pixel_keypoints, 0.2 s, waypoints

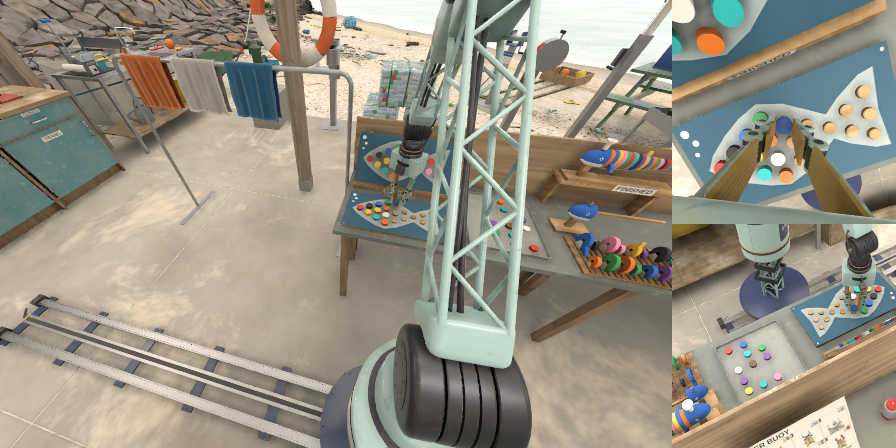R 284 -111 1068, 0 68 73, 72 51 -47, 30. Base. Camera 772, 0 -68 -73

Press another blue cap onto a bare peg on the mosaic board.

R566431504558462497562465510 B500500500
